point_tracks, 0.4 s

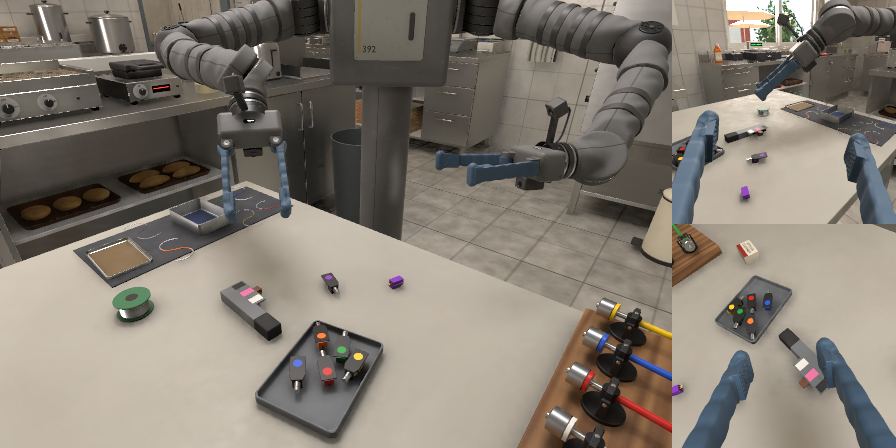R -117 -24 601, 16 93 -34, -98 10 -17, 64. L 202 -96 668, -99 7 -9, -11 -31 95, 124. Camera 415, -1 -88 -47
0: (250.6, 139.2, 0.642)
1: (285.2, 204.6, 0.608)
2: (228.5, 210.0, 0.594)
10: (523.8, 162.1, 0.679)
11: (440.5, 159.2, 0.736)
12: (474.5, 174.0, 0.600)

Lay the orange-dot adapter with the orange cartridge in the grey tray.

0: (243.7, 130.9, 0.651)
1: (296.8, 193.1, 0.623)
2: (201.6, 202.4, 0.600)
10: (528.0, 160.7, 0.678)
11: (444.2, 157.7, 0.735)
12: (478.9, 172.3, 0.599)
